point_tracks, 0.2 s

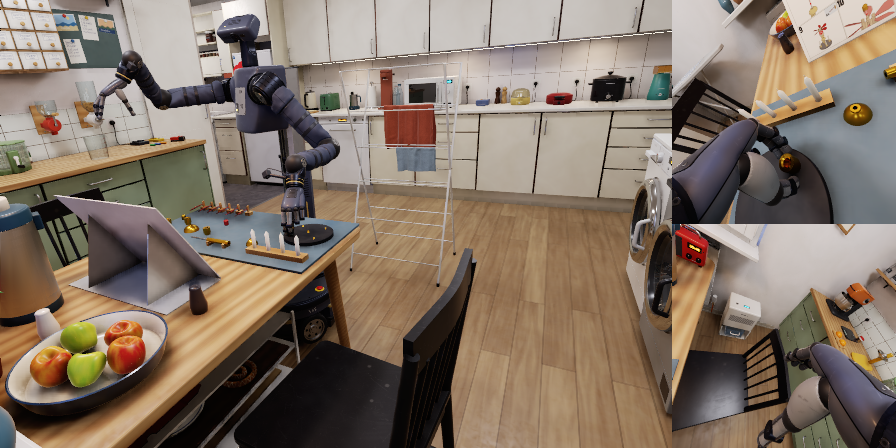R -865 -430 1541, 7 93 36, -84 25 -48, 96, tips 15 -12 123, 21 106 124, 4 106 125, -13 107 122, -28 104 102. L -152 16 1314, 6 93 36, 10 -36 93, 32, tips 16 -23 124, 24 -70 125, 6 -70 125, -10 -40 66, -21 -40 59. Base. Camera 1270, -7 -93 -35
0: (107.0, 81.5, 1.498)
1: (131.6, 112.2, 1.568)
2: (98.9, 115.5, 1.513)
3: (0.015, -0.012, 0.123)
4: (0.021, 0.106, 0.124)
5: (0.004, 0.106, 0.125)
6: (-0.013, 0.107, 0.122)
7: (-0.028, 0.104, 0.102)
10: (286.1, 193.6, 1.271)
11: (291.4, 224.9, 1.338)
12: (288.2, 230.8, 1.290)
13: (0.016, -0.023, 0.124)
14: (0.024, -0.070, 0.125)
15: (0.006, -0.070, 0.125)
16: (-0.010, -0.040, 0.066)
17: (-0.021, -0.040, 0.059)
base: (0.000, 0.000, 0.000)

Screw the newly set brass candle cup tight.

0: (106.8, 81.6, 1.498)
1: (131.4, 112.3, 1.568)
2: (98.7, 115.6, 1.513)
10: (285.2, 193.8, 1.270)
11: (287.4, 226.1, 1.331)
12: (291.2, 230.1, 1.294)
13: (0.015, -0.028, 0.124)
14: (0.024, -0.065, 0.125)
15: (0.006, -0.065, 0.125)
17: (-0.021, -0.040, 0.058)
